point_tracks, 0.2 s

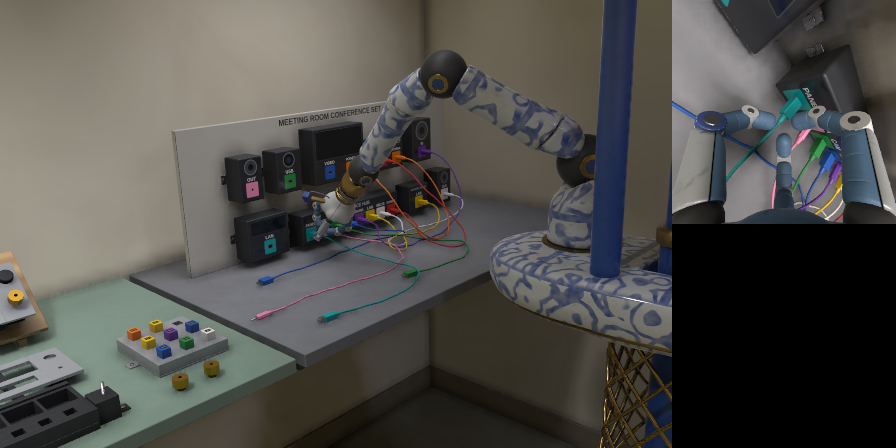R -38 21 1727, -41 59 69, 40 -57 72, 20, tips 0 -18 133, 15 9 133, -15 9 133. Base. Camera 526, -5 -96 -26
0: (339.6, 202.9, 1.644)
1: (317.5, 235.2, 1.713)
2: (323.7, 226.5, 1.742)
3: (0.000, -0.018, 0.133)
4: (0.015, 0.009, 0.133)
5: (-0.015, 0.009, 0.133)
base: (0.000, 0.000, 0.000)

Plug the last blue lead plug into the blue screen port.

0: (345.1, 195.2, 1.628)
1: (321.4, 229.2, 1.691)
2: (326.4, 220.4, 1.721)
5: (-0.016, 0.009, 0.133)
